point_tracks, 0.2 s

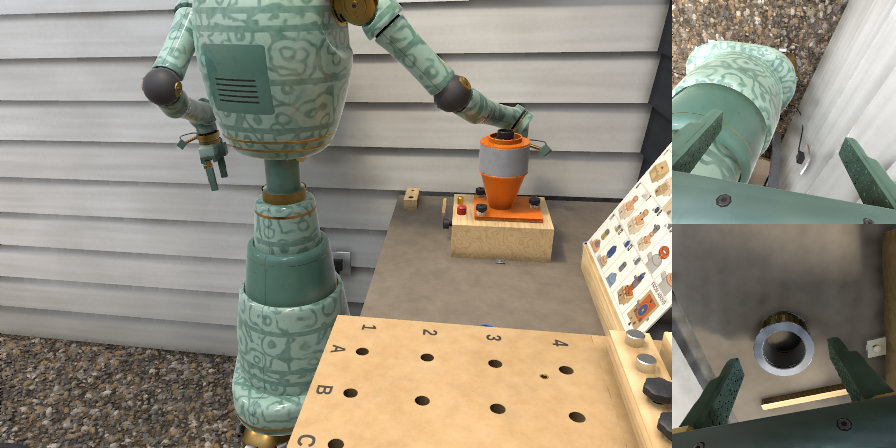R 514 -97 1745, 3 91 40, -23 40 -89, 80. L -361 -136 1838, 15 91 39, 7 -40 91, 110. Base. Camera 1395, -4 -92 -39
0: (513.6, 150.6, 1.697)
1: (509.3, 184.1, 1.790)
2: (510.5, 196.0, 1.701)
10: (209.1, 141.8, 1.791)
11: (223.3, 172.2, 1.897)
12: (212.9, 186.4, 1.778)
base: (0.000, 0.000, 0.000)

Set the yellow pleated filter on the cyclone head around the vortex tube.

0: (513.4, 151.3, 1.698)
1: (509.3, 184.8, 1.791)
2: (510.4, 196.7, 1.702)
10: (209.1, 141.8, 1.791)
11: (223.2, 172.2, 1.897)
12: (212.9, 186.4, 1.778)
